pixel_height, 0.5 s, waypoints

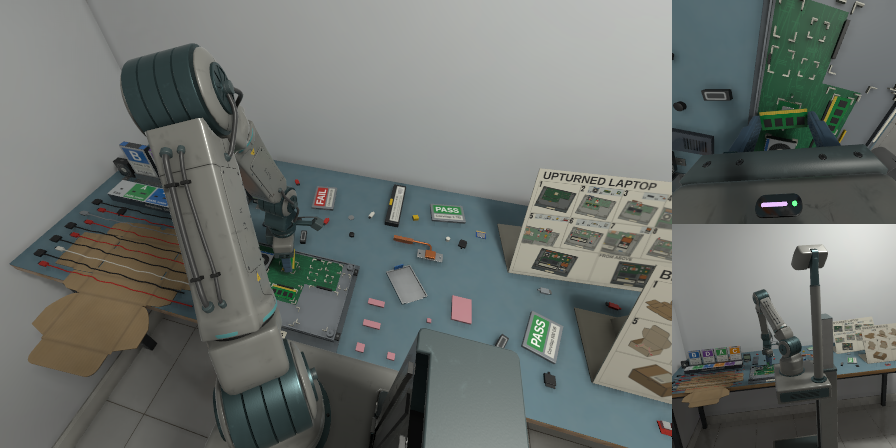R -131 708 501, 0 100 1, 5 1 -100, 67. Base. Head -74 49. Camera 771, 0 75 66, 100 0 0

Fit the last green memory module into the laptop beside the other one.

R271265059500419500494 B500500500
